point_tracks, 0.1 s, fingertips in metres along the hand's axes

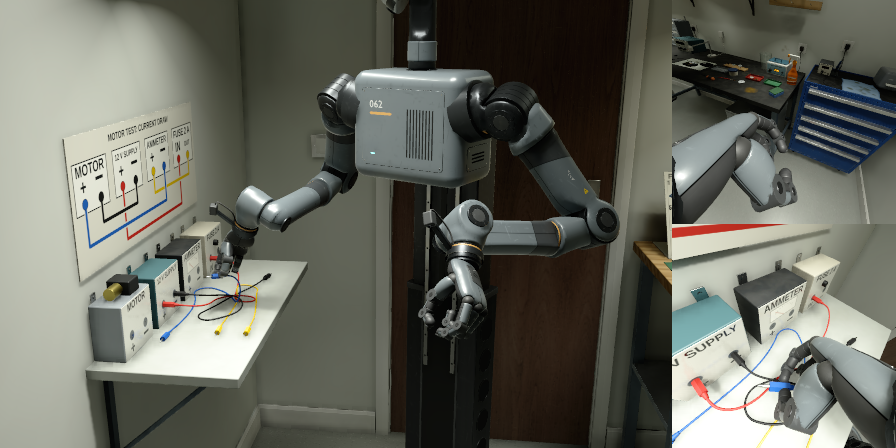R -293 137 1771, -29 95 -13, -22 7 97, 1, tips 16 33 107, 25 55 109, 6 45 64, -14 43 56. L 164 183 1180, -60 80 -1, -49 -35 80, 12, tips 17 -27 107, 26 -66 109, 6 -43 75, -13 -40 67. Base. Camera 1611, -1 -96 -27
0: (233.4, 232.1, 1.787)
1: (219.1, 277.4, 1.761)
2: (218.6, 277.3, 1.781)
3 thumb: (0.016, 0.033, 0.107)
4 index: (0.025, 0.055, 0.109)
5 middle: (0.006, 0.045, 0.064)
6 ring: (-0.014, 0.043, 0.056)
10: (475.9, 274.7, 1.181)
11: (427.5, 327.5, 1.192)
12: (438.8, 336.5, 1.167)
13 thumb: (0.017, -0.027, 0.107)
14 index: (0.026, -0.066, 0.109)
15 middle: (0.006, -0.043, 0.075)
16 ring: (-0.013, -0.040, 0.067)
base: (0.000, 0.000, 0.000)

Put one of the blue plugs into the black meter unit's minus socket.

0: (238.6, 229.3, 1.815)
1: (222.8, 273.4, 1.792)
2: (223.6, 273.6, 1.812)
3 thumb: (0.019, 0.040, 0.104)
4 index: (0.025, 0.048, 0.105)
5 middle: (0.006, 0.045, 0.063)
10: (475.9, 274.5, 1.181)
11: (427.5, 327.3, 1.192)
12: (438.8, 336.3, 1.167)
16 ring: (-0.013, -0.040, 0.066)
base: (0.000, 0.000, -0.001)
